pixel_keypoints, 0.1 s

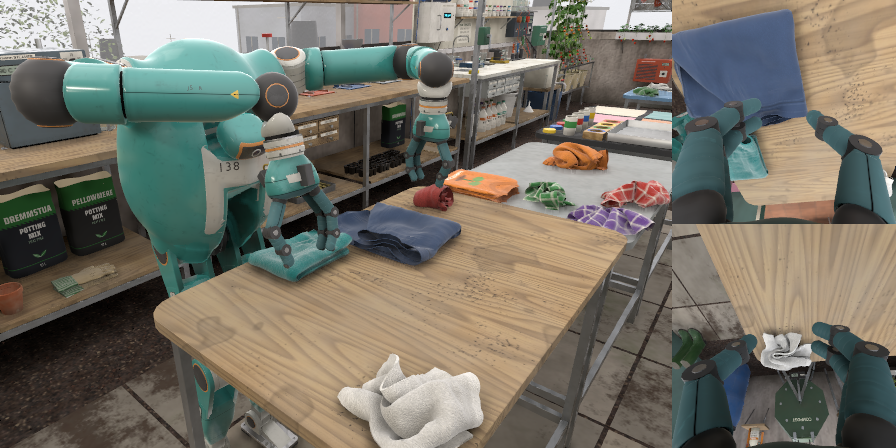R -46 39 753, 20 96 21, 70 -29 65, 61, tips 0 -39 146, 12 39 147, -12 39 147. L 210 -107 1095, 1 92 40, 60 32 -74, 50, tips 0 34 146, 12 -33 147, -12 -33 147. Base. Camera 1317, -1 -92 -39

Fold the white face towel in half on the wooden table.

R454424500452547502487525498t500500500i500500500m500500500 L594350500603434497578422502t500500500i500500500m500500500 B501495500
